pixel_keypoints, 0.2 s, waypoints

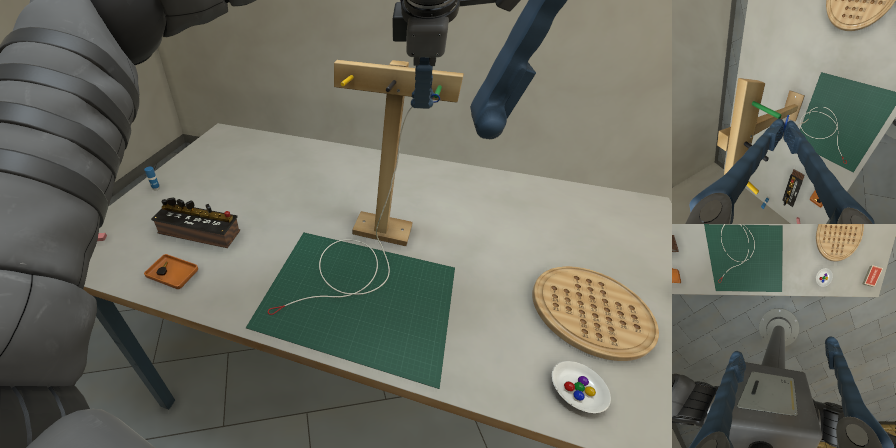R 158 -59 206, 0 76 65, 99 10 -11, 124. L 140 -205 594, 15 42 89, -18 90 -39, 1. Camera 633, 0 -76 -65

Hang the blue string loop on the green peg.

R902058500 L591209515585312514586300511
